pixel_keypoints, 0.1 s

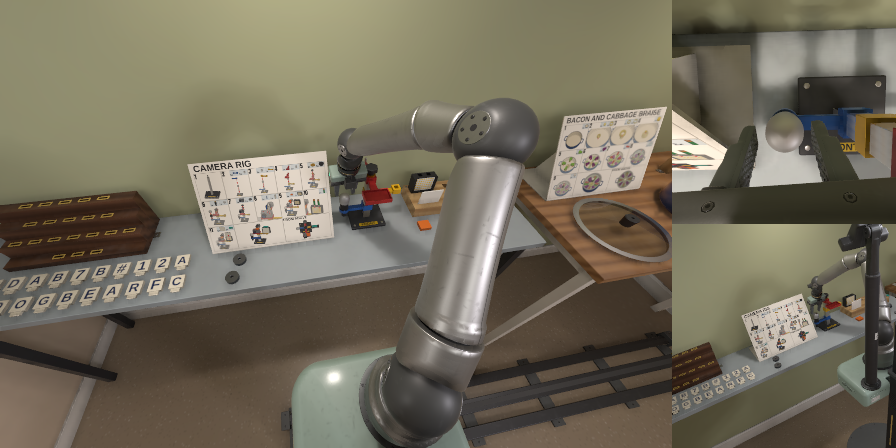R 30 -113 847, -6 43 90, 97 -18 14, 45. Base. Camera 720, 0 -64 -76

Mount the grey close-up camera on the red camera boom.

R511407477498445480517440480
